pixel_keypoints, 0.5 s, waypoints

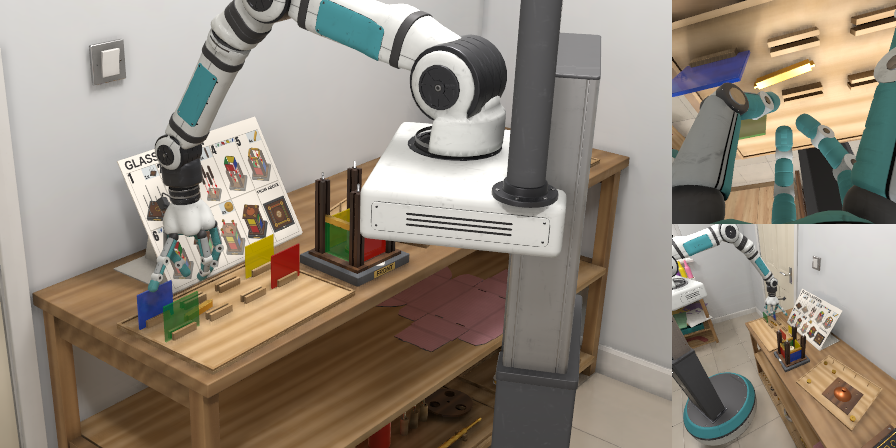R -278 92 2027, 8 93 36, 96 3 -29, 24, tips 0 -20 146, 113 -36 129, 12 16 146, -12 16 147, -113 -37 129. Base. Camera 988, 1 -92 -39

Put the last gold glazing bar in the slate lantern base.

R353529512350610513372612511t500500501i500500500m500500500r500500500l500501500 B500500500
